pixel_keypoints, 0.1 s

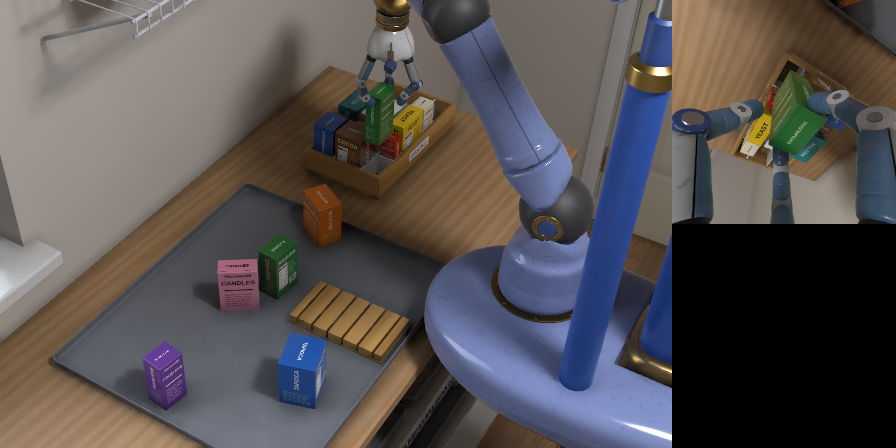R 96 -244 1896, -3 76 65, -84 -37 40, 52, tips 0 -30 144, 33 15 146, -32 14 146. Base. Camera 1273, 1 -76 -65

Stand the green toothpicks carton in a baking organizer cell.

R554231504562322506537307503t500500500i490498498m510498498 B500500500
